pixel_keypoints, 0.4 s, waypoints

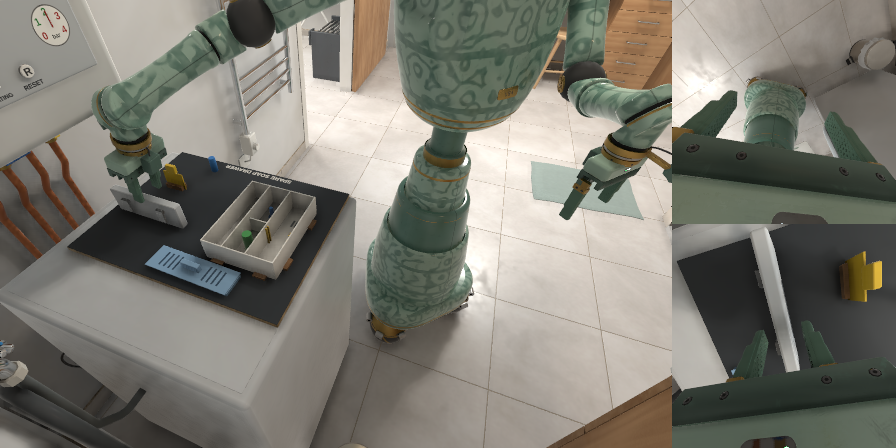R -422 -77 786, -19 63 75, 37 -66 65, 44. L 526 -42 738, 0 70 71, -90 31 -31, 110. Base. Camera 608, 0 -70 -71

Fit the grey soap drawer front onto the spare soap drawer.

R303399521304472518324447518 L780398500
